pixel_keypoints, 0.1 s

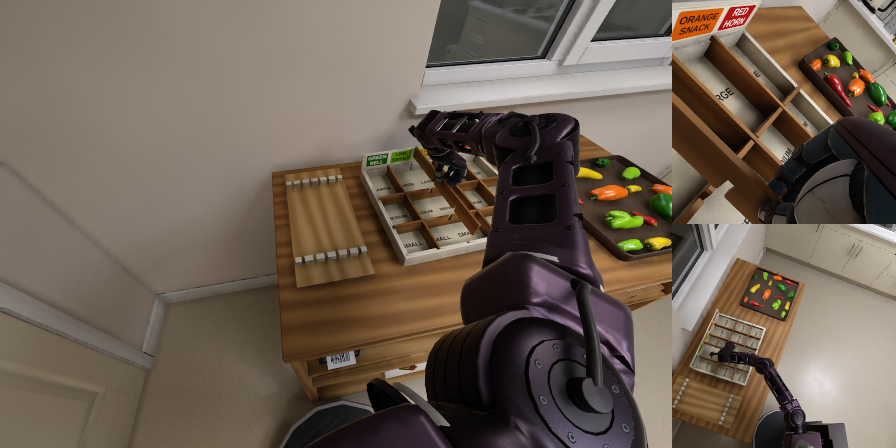R 305 -128 738, 0 66 75, 95 -23 20, 1, tips 14 34 104, 18 48 104, 3 47 106, -12 48 101, -23 54 92. Base. Head -34 49. Camera 583, 0 -66 -75

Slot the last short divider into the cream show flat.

R616384521601438521604437518t500515494i500492496m500495498r501500500l500500500 B500500500
